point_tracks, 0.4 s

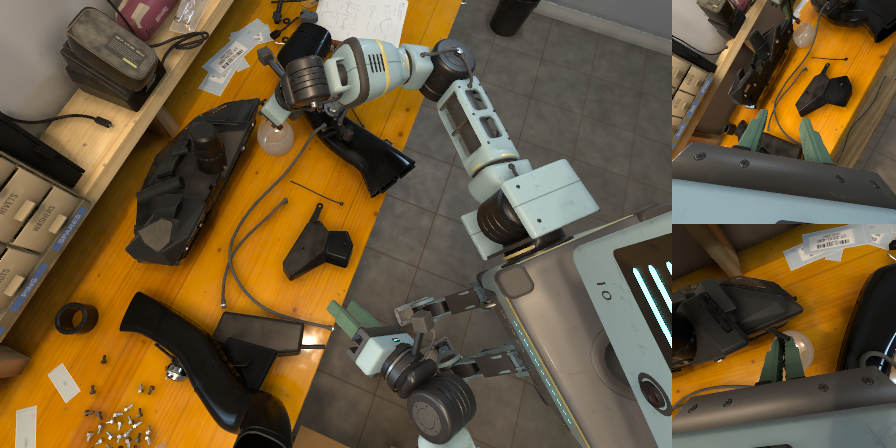R -159 -266 793, -53 -3 85, 51 -82 28, 6. L 16 148 590, -61 -47 63, 64 18 75, 45. Camera 1770, 3 -30 -95
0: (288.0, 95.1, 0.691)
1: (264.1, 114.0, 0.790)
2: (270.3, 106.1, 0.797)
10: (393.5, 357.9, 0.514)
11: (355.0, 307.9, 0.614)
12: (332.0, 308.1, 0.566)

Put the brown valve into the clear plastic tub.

0: (288.0, 96.2, 0.697)
1: (264.7, 113.3, 0.796)
2: (269.4, 107.2, 0.802)
10: (393.6, 358.1, 0.514)
11: (355.0, 308.0, 0.614)
12: (332.0, 308.3, 0.565)
